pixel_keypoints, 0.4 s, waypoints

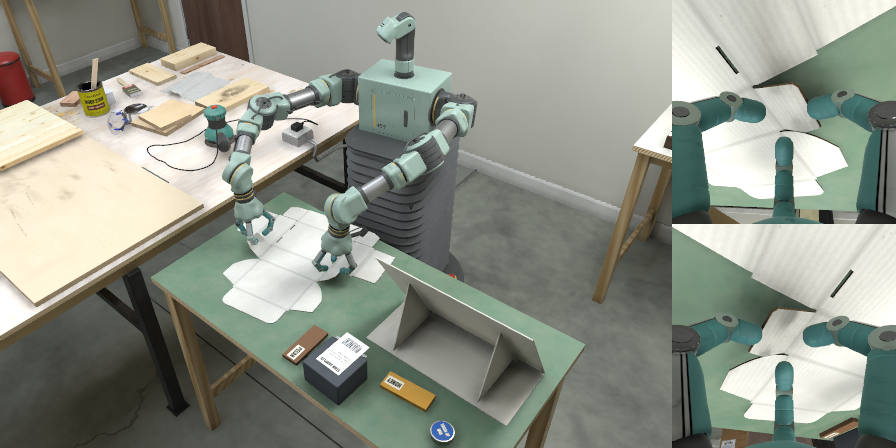R -251 46 1895, 18 83 53, 83 16 -53, 39, tips 0 -29 133, 23 14 132, -23 14 132. L -8 130 1771, -10 73 68, 85 42 -32, 39, tips 0 31 134, 23 -13 132, -23 -13 132. Base. Camera 1236, -4 -79 -62

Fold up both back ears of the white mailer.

R417472491429520481439518480t500512496i500500500m500500500 L494513501488554510475539502t500486494i500500500m500500500 B500500500
